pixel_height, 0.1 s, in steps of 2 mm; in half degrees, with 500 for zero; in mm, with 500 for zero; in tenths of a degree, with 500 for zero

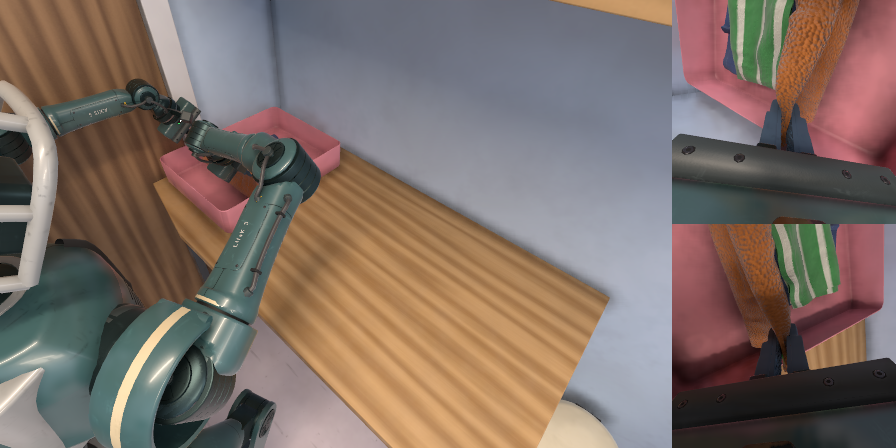R -219 593 763, 25 80 54, 58 -57 58, 8. L -374 595 909, 44 82 36, -58 56 -59, 8. Base. Camera 1475, 1 72 69, 100 -2 0

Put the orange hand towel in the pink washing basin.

R246172437501500499498 L202141437500500500497
